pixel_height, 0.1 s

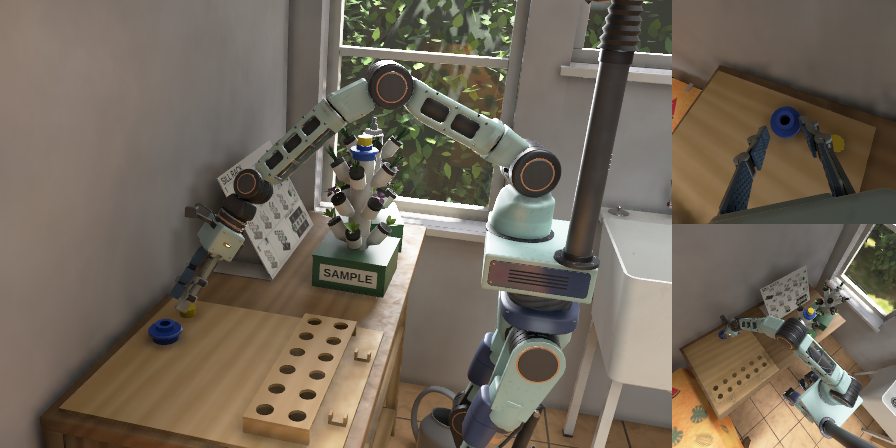R -296 683 1295, -52 82 -24, -41 0 91, 53. Base. Camera 790, 2 36 93, 100 -5 0

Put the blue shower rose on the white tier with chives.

R180296102 B500500500
